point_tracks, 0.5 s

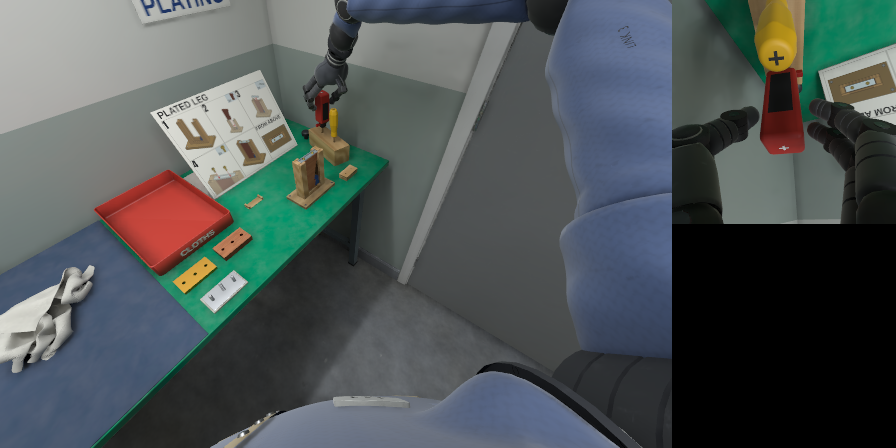R -49 -450 940, -27 24 93, -89 30 -34, 57, tips 0 -40 176, 15 38 178, -15 40 178. Base. Camera 619, 0 -65 -76
0: (329.7, 74.5, 0.828)
1: (330.9, 98.7, 0.953)
2: (311.9, 101.7, 0.927)
3: (0.000, -0.040, 0.176)
4: (0.015, 0.038, 0.178)
5: (-0.015, 0.040, 0.178)
base: (0.000, 0.000, 0.000)

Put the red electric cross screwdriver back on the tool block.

0: (332.5, 64.8, 0.795)
1: (333.5, 91.2, 0.919)
2: (313.5, 94.1, 0.893)
4: (0.015, 0.039, 0.178)
